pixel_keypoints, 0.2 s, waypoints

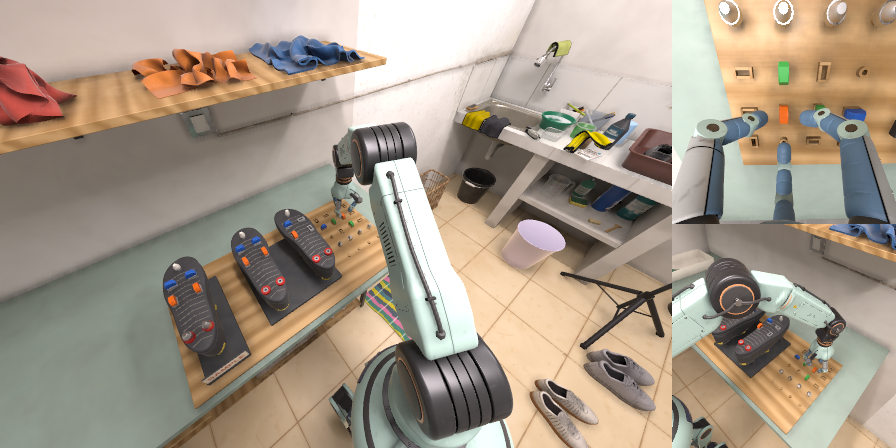R 27 -59 931, -1 67 74, -99 9 -9, 43, tips 0 -29 146, 25 14 146, -26 15 147. Base. Camera 714, 0 -67 -75

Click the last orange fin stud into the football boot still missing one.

R506445506513478505498480505t500500500i500500500m500500500 B500500500
